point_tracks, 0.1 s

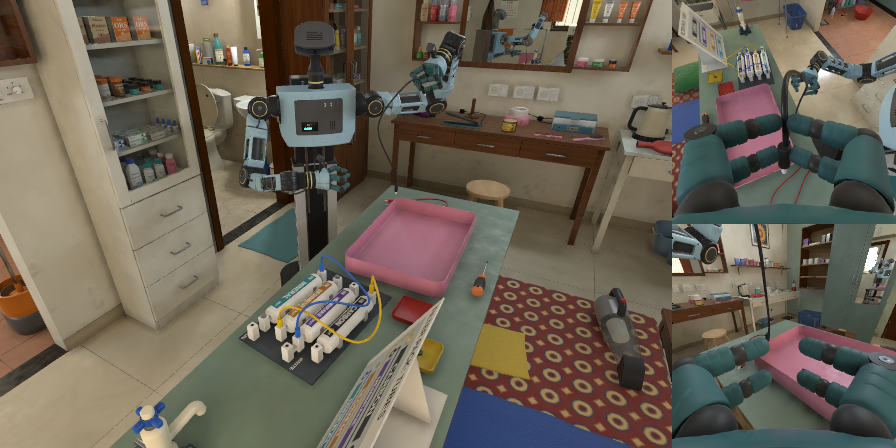R 53 -168 1410, 97 -9 21, 22 48 -85, 25, tips 19 -20 109, 19 21 109, -19 20 109, -19 -20 109. L 292 -476 1371, -59 79 -15, -65 -36 67, 2, tips 19 9 109, 19 -9 109, -19 -12 108, -19 13 108. Base. Camera 764, -1 -87 -49
0: (317.1, 178.6, 1.385)
1: (348.2, 174.3, 1.428)
2: (351.3, 178.9, 1.391)
3: (0.019, -0.020, 0.109)
4: (0.019, 0.021, 0.109)
5: (-0.019, 0.020, 0.109)
6: (-0.019, -0.020, 0.109)
10: (436.9, 62.7, 1.388)
11: (415.6, 87.3, 1.378)
12: (420.7, 88.1, 1.363)
13: (0.019, 0.009, 0.109)
14: (0.019, -0.009, 0.109)
15: (-0.019, -0.012, 0.108)
16: (-0.019, 0.013, 0.108)
base: (0.000, 0.000, 0.000)

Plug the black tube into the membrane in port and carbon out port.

0: (316.0, 180.4, 1.396)
1: (347.0, 175.8, 1.437)
2: (350.0, 180.4, 1.399)
3: (0.019, -0.021, 0.109)
5: (-0.019, 0.021, 0.109)
6: (-0.019, -0.021, 0.109)
10: (426.6, 55.5, 1.393)
11: (407.5, 73.9, 1.350)
12: (412.6, 74.3, 1.338)
13: (0.019, 0.004, 0.105)
14: (0.019, 0.000, 0.102)
15: (-0.019, -0.004, 0.103)
16: (-0.019, 0.004, 0.102)
